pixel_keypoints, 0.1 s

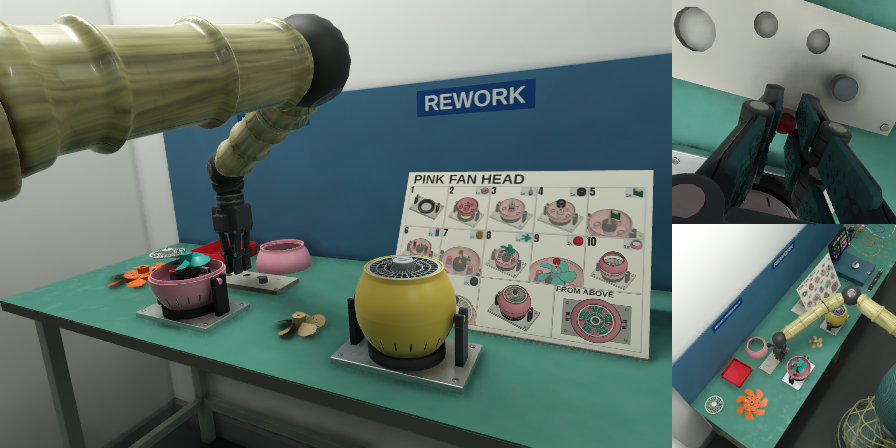R -236 97 1051, 7 97 22, 86 5 -50, 13. Base. Camera 366, -7 -97 -21

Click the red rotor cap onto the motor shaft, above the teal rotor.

R388461476391535472397536478
